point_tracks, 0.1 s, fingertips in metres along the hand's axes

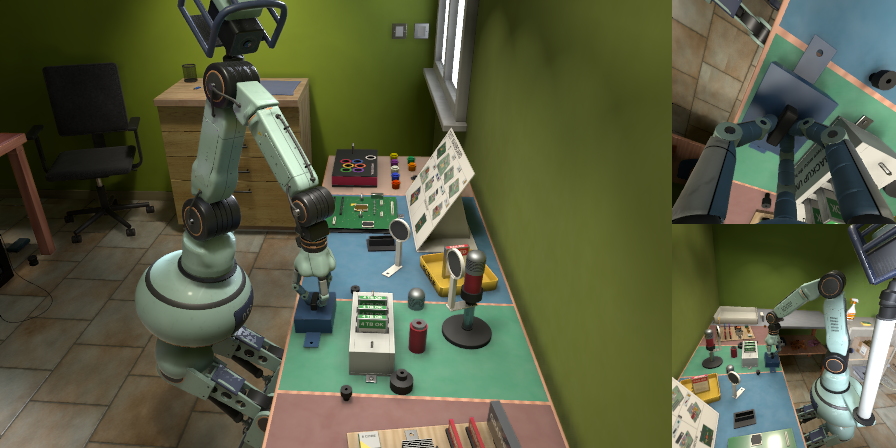R -47 182 1248, 1 88 48, 100 3 -8, 10, tips 0 -16 147, 7 9 145, -8 9 145. Base. Camera 820, -2 -88 -48
0: (313.7, 256.5, 1.190)
1: (309.1, 298.5, 1.249)
2: (321.6, 299.0, 1.247)
3 thumb: (0.000, -0.016, 0.147)
4 index: (0.007, 0.009, 0.145)
5 middle: (-0.008, 0.009, 0.145)
base: (0.000, 0.000, 0.000)

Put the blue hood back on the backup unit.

0: (313.2, 245.9, 1.177)
1: (309.3, 289.0, 1.236)
2: (320.7, 289.5, 1.233)
3 thumb: (0.000, 0.008, 0.134)
4 index: (-0.010, -0.011, 0.130)
5 middle: (0.009, -0.010, 0.130)
